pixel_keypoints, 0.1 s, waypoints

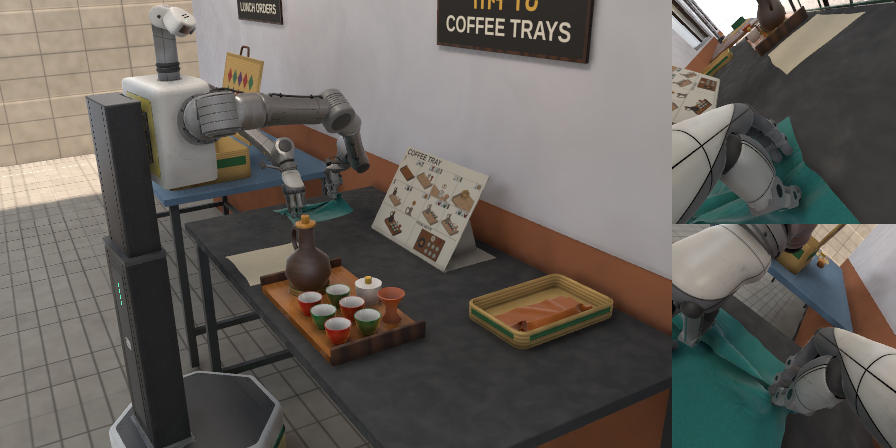R -7 -106 2438, 5 93 36, -47 -29 83, 0, tips 18 45 135, 26 52 135, 8 55 136, -11 47 60. L -156 -45 2404, 4 94 35, -41 -31 86, 39, tips 14 -23 134, 25 -78 135, 7 -78 135, -11 -44 71. Base. Camera 828, -4 -93 -36

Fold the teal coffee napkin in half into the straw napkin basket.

R495409500t502519493i497491496m498490495r500499500 L454434500454479497458484505t502484501i501509501m500509502r500500499 B500500500
